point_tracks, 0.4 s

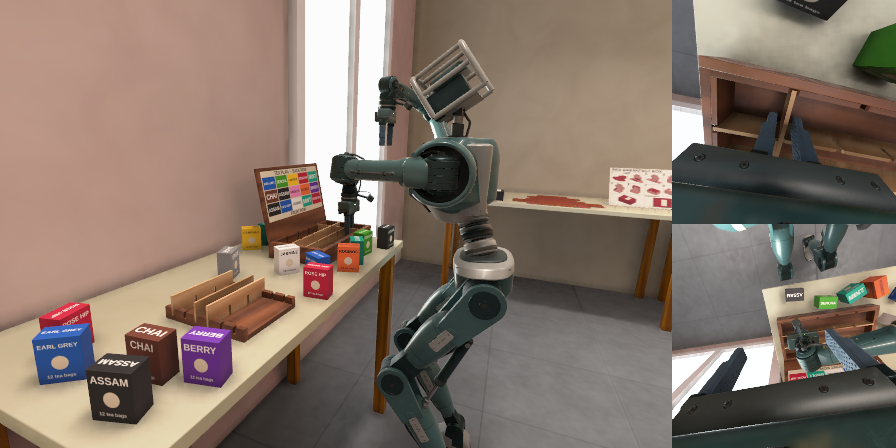R 191 -312 1428, -2 98 22, -36 20 -91, 110. L 53 24 1509, 0 98 21, -43 19 -88, 21. Base. Camera 405, 2 -98 -22
0: (386.4, 108.9, 1.402)
1: (388.7, 141.6, 1.487)
2: (380.7, 141.5, 1.369)
10: (348.4, 199.7, 1.483)
11: (346.0, 230.1, 1.491)
12: (350.1, 228.0, 1.527)
base: (0.000, 0.000, 0.000)

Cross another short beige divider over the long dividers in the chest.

0: (386.5, 108.9, 1.402)
1: (388.7, 141.6, 1.487)
2: (380.7, 141.5, 1.368)
10: (344.1, 187.3, 1.426)
11: (342.4, 219.0, 1.432)
12: (345.4, 217.1, 1.470)
